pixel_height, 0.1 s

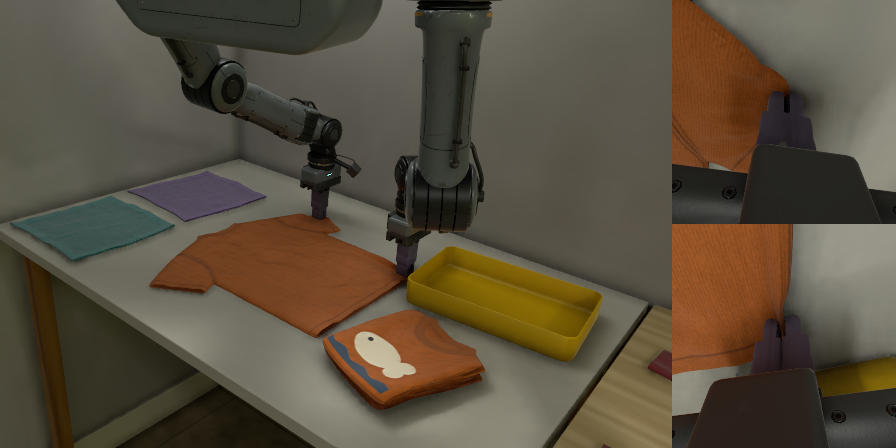R 180 598 1152, 0 100 0, 63 -1 77, 5. L -5 598 1420, 0 100 1, 63 -1 77, 2. Base. Camera 612, 2 40 92, 100 -6 0

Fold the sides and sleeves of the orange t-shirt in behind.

R403270011500500500495 L317214010500500500498 B500500500
